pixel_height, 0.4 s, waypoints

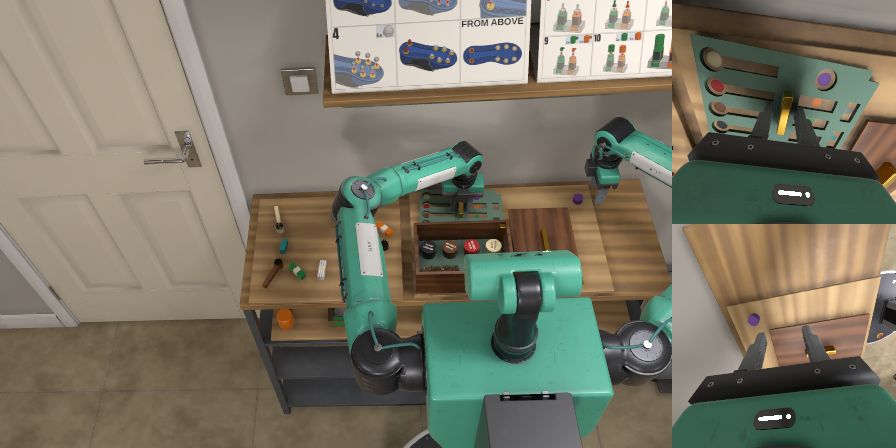R 556 1481 1163, 0 100 0, -3 0 -100, 53. L 214 1597 1223, 0 100 0, 100 0 -9, 33. Base. Camera 1637, -7 80 59, 100 9 0

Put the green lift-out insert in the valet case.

R596190156500500500500 L460205046500500500467
